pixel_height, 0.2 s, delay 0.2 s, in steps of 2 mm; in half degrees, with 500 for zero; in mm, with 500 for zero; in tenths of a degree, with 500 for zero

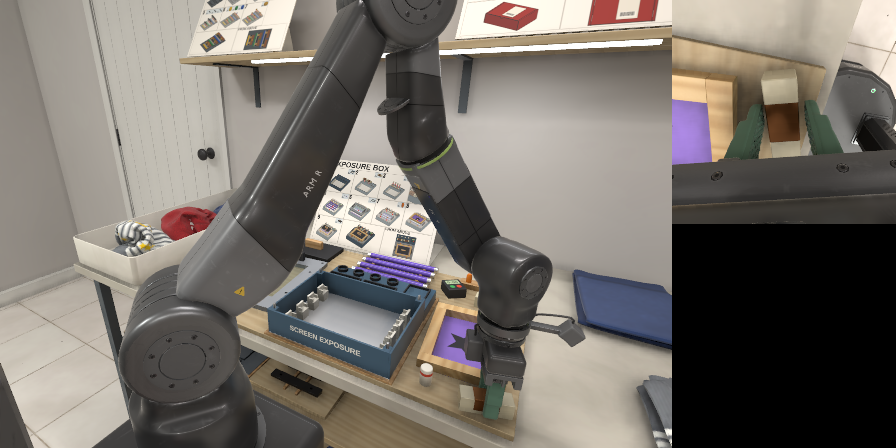R 242 451 436, 0 100 0, -23 0 -97, 37. Base. Camera 1286, 0 34 94, 100 0 0

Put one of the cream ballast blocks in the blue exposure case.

R487399416500500500481 B500500500
